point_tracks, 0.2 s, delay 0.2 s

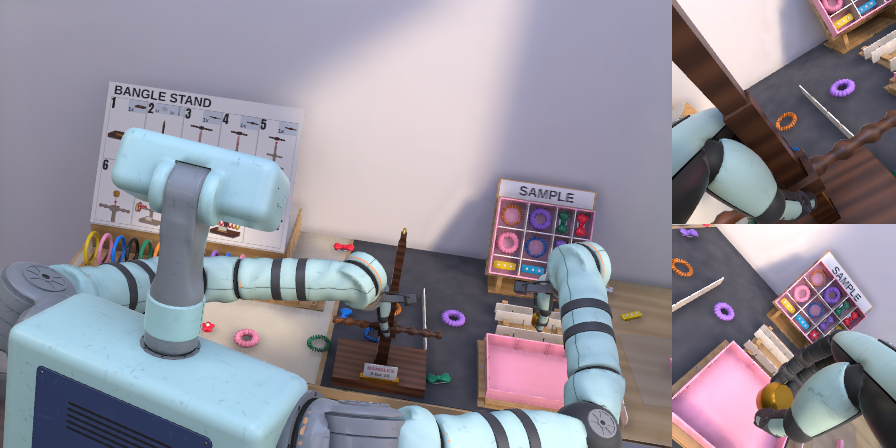R 347 161 1426, -9 84 54, 14 -52 84, 21, tips 13 23 105, 17 56 105, 4 56 105. L 91 180 1516, 21 83 53, -7 55 -83, 31, tips 13 -17 105, 18 -60 106, 4 -61 105. Base. Camera 1801, 9 -84 -53
0: (555.3, 260.3, 1.362)
1: (539.7, 325.5, 1.409)
2: (538.2, 310.6, 1.443)
3: (0.013, 0.023, 0.105)
4: (0.017, 0.056, 0.105)
5: (0.004, 0.056, 0.105)
10: (373.3, 270.0, 1.453)
11: (385.3, 332.1, 1.495)
12: (385.8, 313.8, 1.538)
13: (0.013, -0.017, 0.105)
14: (0.018, -0.060, 0.106)
15: (0.004, -0.061, 0.105)
base: (0.000, 0.000, 0.000)

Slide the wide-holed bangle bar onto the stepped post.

0: (555.2, 260.2, 1.361)
1: (539.4, 322.6, 1.415)
2: (538.5, 313.1, 1.437)
3: (0.014, 0.038, 0.099)
4: (0.017, 0.045, 0.102)
5: (0.004, 0.051, 0.103)
10: (373.3, 269.8, 1.453)
11: (385.3, 333.6, 1.491)
12: (385.9, 312.2, 1.541)
13: (0.013, -0.013, 0.105)
14: (0.018, -0.066, 0.106)
15: (0.004, -0.065, 0.105)
